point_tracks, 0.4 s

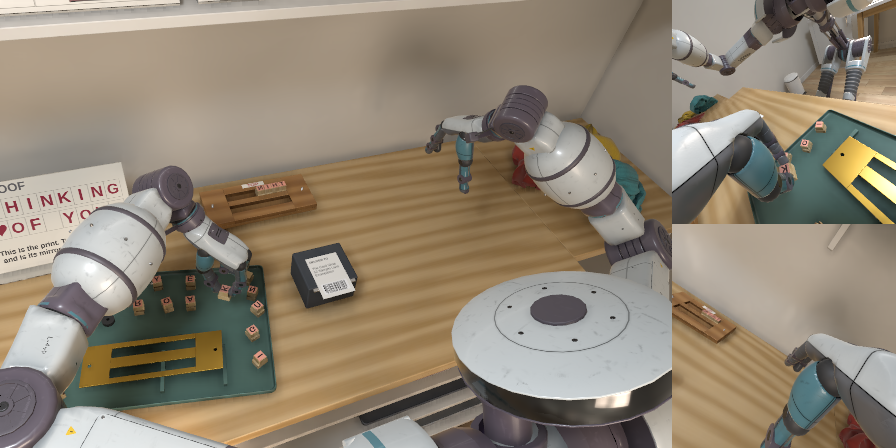R 260 -135 1240, -12 68 72, -39 -70 60, 119, tips 21 -14 152, 30 130 154, 6 130 155. L -231 131 1116, -12 72 68, -99 -16 -1, 4, tips 22 -40 153, 24 -74 154, 9 -55 79. Base. Camera 1018, 12 -68 -72
0: (462.2, 122.6, 1.153)
1: (463.1, 184.5, 1.198)
2: (432.2, 146.3, 1.281)
3: (0.021, -0.014, 0.152)
4: (0.030, 0.130, 0.154)
5: (0.006, 0.130, 0.155)
10: (223.0, 246.3, 1.034)
11: (218.6, 285.0, 1.116)
12: (229.9, 286.8, 1.116)
13: (0.022, -0.040, 0.153)
14: (0.024, -0.074, 0.154)
15: (0.009, -0.055, 0.079)
base: (0.000, 0.000, 0.000)

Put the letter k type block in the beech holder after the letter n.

0: (462.1, 123.0, 1.154)
1: (463.0, 184.9, 1.199)
2: (432.1, 146.8, 1.282)
10: (233.4, 202.7, 1.120)
11: (231.0, 243.9, 1.198)
12: (238.9, 240.6, 1.208)
13: (0.024, -0.056, 0.148)
14: (0.026, -0.059, 0.150)
